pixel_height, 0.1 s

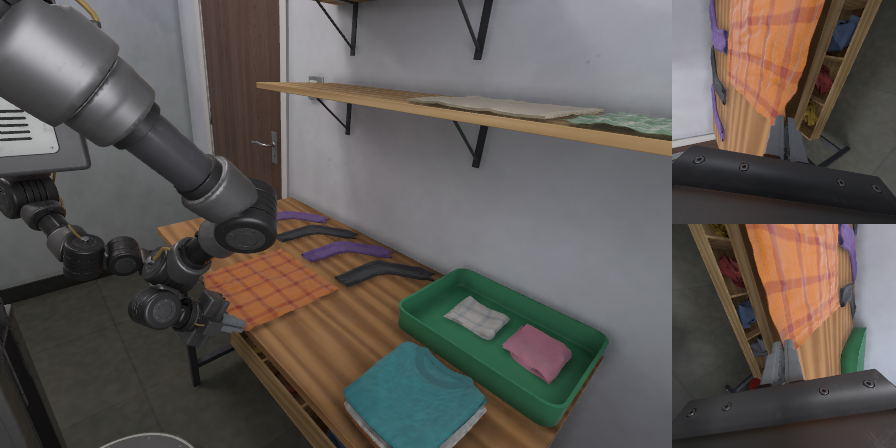R -199 570 658, 60 61 52, 46 -79 41, 4. L -363 573 850, 59 62 52, -46 79 -41, 3. Base. Camera 585, 2 41 91, 100 -5 0

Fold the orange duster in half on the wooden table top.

R238325015500500500496 L196277012500500500497 B500500500
